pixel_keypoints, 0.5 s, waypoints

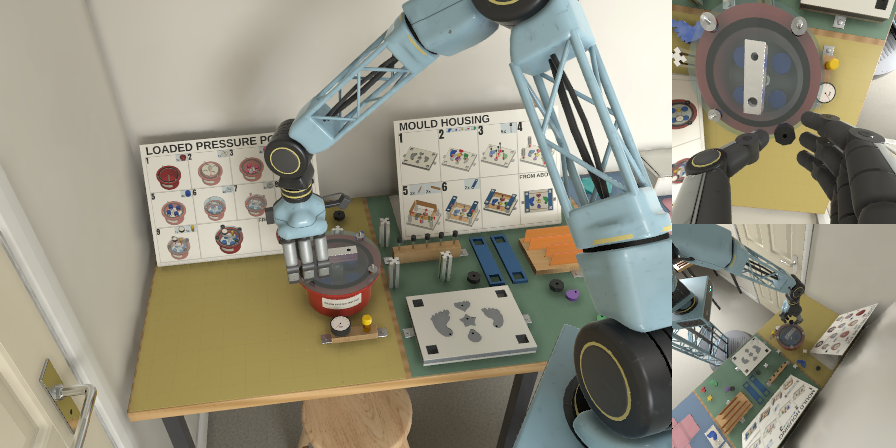R -64 80 1193, 5 77 63, 20 61 -76, 40, tips 0 -32 176, 30 30 178, 0 31 178, -30 30 178. Camera 974, -4 -77 -64

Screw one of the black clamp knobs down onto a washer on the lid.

R463496506461547506475576506t500500500i500501500m500500500r500501500
